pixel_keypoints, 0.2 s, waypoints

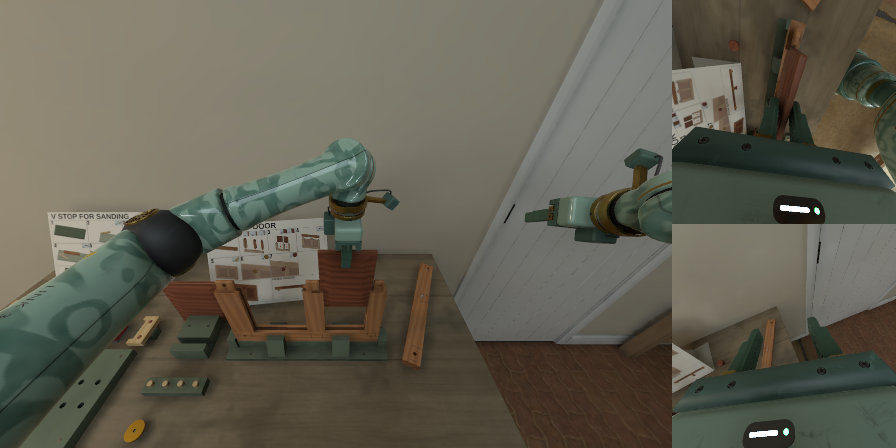R 444 -10 461, 17 5 98, 98 12 -17, 64. L 22 75 489, 0 81 59, 0 59 -81, 16. Base. Head 0 36. Camera 723, 0 -81 -59

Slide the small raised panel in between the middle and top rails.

R775484499 L510503546508573548509559531 B500500500
